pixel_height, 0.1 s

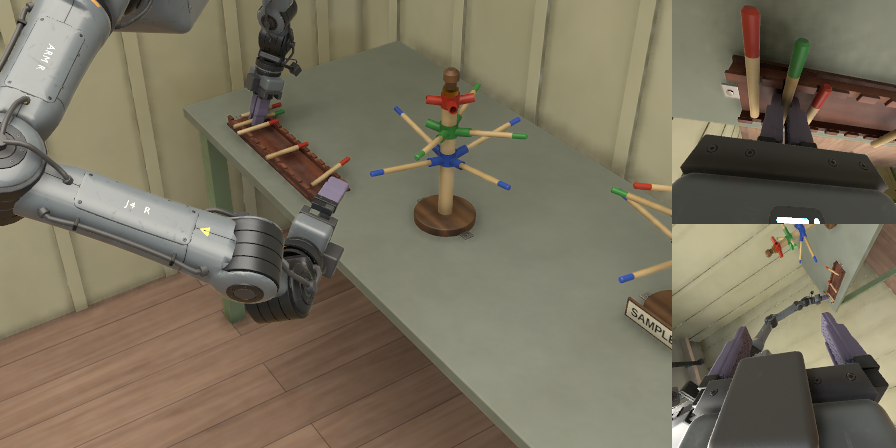R -39 746 1025, 25 18 95, -35 93 -9, 94. L -231 1131 1973, -29 94 -18, 52 0 -85, 10. Base. Camera 1156, -2 59 80, 100 3 0

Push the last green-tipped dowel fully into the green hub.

L255114038500500500490 B500500500
